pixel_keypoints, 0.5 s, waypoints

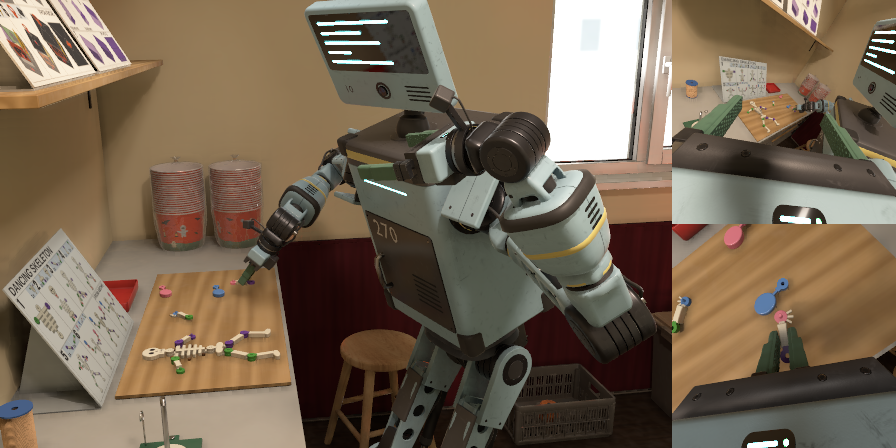R -256 154 1893, -55 74 38, 28 -26 92, 13. L 83 -102 1010, -70 -2 72, 64 -46 61, 110. Base. Camera 1528, -2 -96 -27

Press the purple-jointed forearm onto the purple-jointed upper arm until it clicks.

R399572383378619401384616394 L619391500578372500527424500 B500500500
